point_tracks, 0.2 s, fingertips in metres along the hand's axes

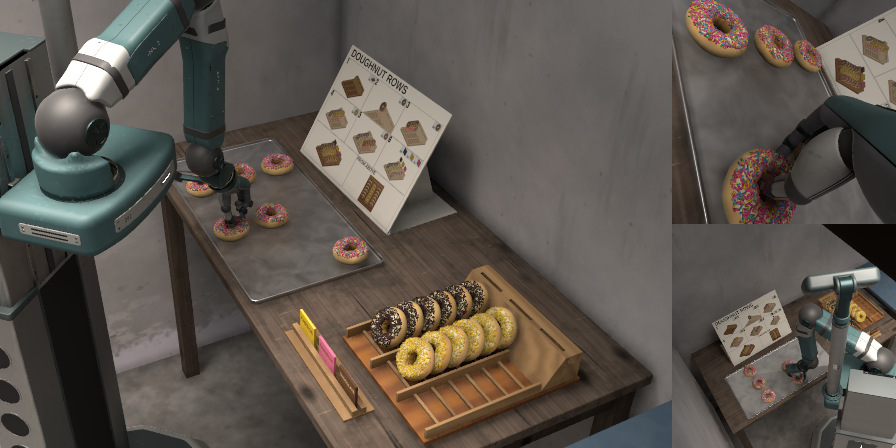R -219 -10 1928, 3 86 51, 44 -47 77, 14, tips 15 26 125, 15 67 126, 6 43 74. Base. Camera 1903, 1 -82 -57
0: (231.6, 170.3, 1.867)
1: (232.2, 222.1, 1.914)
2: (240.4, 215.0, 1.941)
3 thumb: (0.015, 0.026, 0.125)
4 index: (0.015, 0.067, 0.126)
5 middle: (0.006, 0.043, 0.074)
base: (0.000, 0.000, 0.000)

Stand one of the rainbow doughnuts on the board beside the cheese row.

0: (231.4, 168.0, 1.864)
1: (233.8, 218.4, 1.917)
2: (238.6, 214.2, 1.932)
3 thumb: (0.016, 0.033, 0.123)
4 index: (0.016, 0.058, 0.124)
5 middle: (0.006, 0.043, 0.071)
base: (0.000, 0.000, 0.001)
